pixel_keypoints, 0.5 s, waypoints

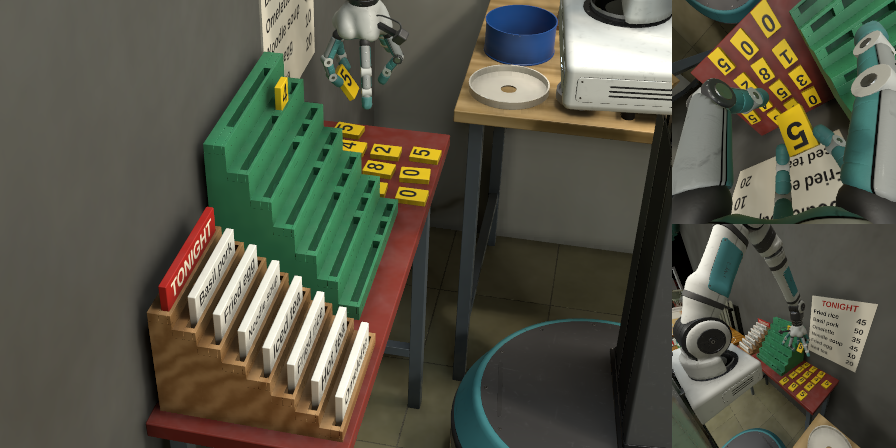R 45 -270 2021, -1 78 62, -97 -15 17, 67, tips 0 -39 146, 98 -32 141, 27 33 146, -26 33 146, -101 -33 139. Base. Camera 1191, -1 -82 -58

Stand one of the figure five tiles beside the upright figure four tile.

R503166448509268452464244447t500500500i500500500m497500499r503499499l496499497 B500500500
